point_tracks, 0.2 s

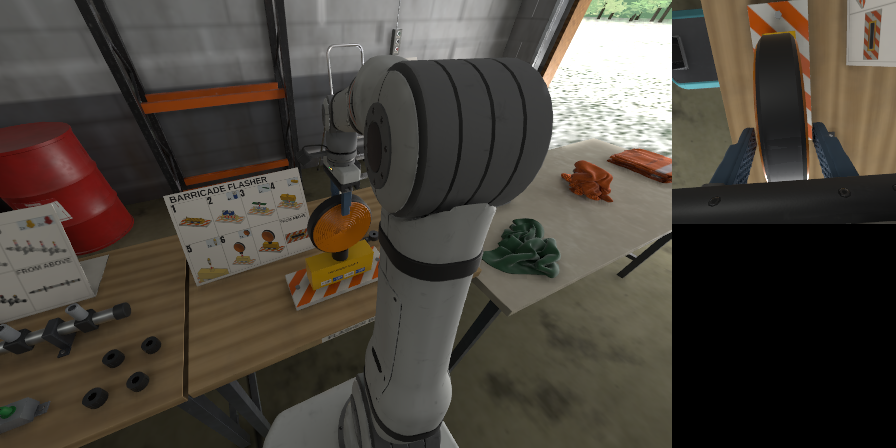R 11 -52 653, 0 75 66, -40 -60 69, 53. Base. Camera 1559, 0 -75 -66
0: (339.9, 160.3, 0.574)
1: (345.3, 210.8, 0.627)
2: (333.8, 195.4, 0.678)
base: (0.000, 0.000, 0.000)

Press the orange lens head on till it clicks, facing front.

0: (340.0, 158.3, 0.571)
1: (345.3, 209.2, 0.624)
2: (333.8, 193.9, 0.675)
